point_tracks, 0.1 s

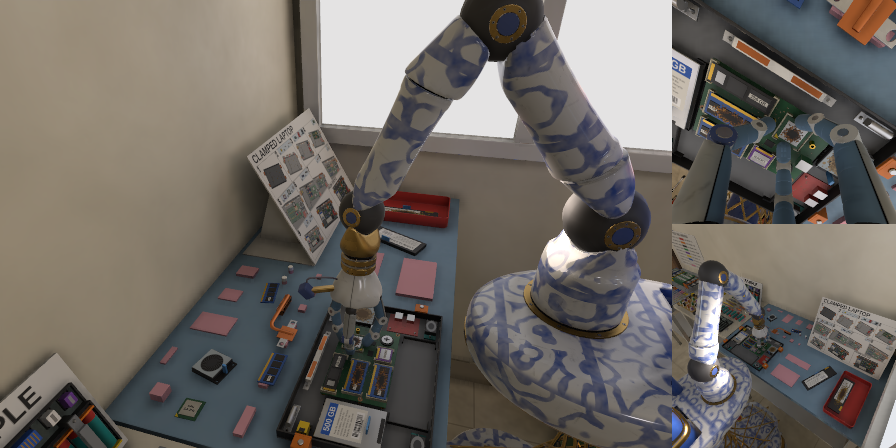R 31 213 783, -4 93 37, 26 -35 90, 29, tips 0 -20 147, 21 11 148, -21 12 148. Base. Camera 1401, 0 -87 -50
0: (356.1, 281.9, 0.738)
1: (349.1, 347.6, 0.760)
2: (355.1, 331.5, 0.805)
3: (0.000, -0.020, 0.147)
4: (0.021, 0.011, 0.148)
5: (-0.021, 0.012, 0.148)
base: (0.000, 0.000, 0.000)

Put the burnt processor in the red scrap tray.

0: (356.0, 282.6, 0.738)
1: (350.2, 345.5, 0.768)
2: (354.2, 334.8, 0.797)
3: (0.000, -0.010, 0.143)
4: (0.006, 0.004, 0.141)
5: (-0.007, 0.004, 0.142)
